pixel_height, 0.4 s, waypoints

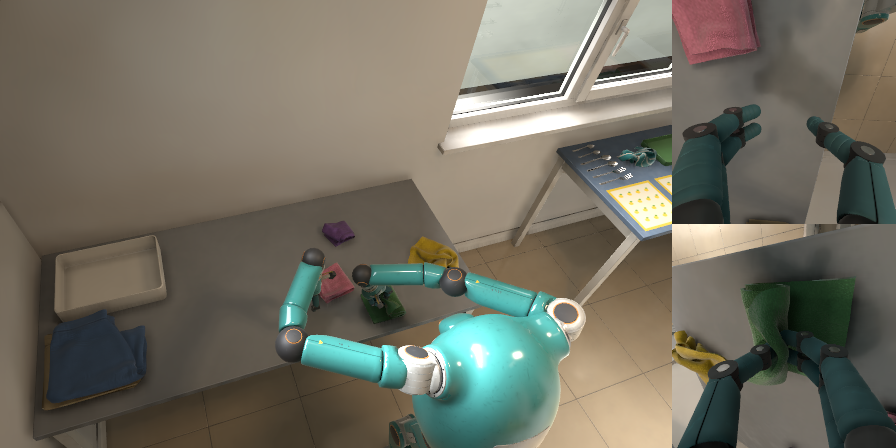R 276 1514 933, 42 89 16, -84 45 -31, 0, tips 0 -11 145, 12 4 146, -12 4 146. L 8 1417 862, -1 100 -1, 33 -1 -94, 51, tips 0 34 145, 12 -33 147, -12 -34 147. Base. Camera 1567, 5 76 65, 100 -7 0

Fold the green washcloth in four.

R380299052499500502500t500528483i500476487m500478488 L310299149500500500499t500500500i500500500m500500500 B500500500
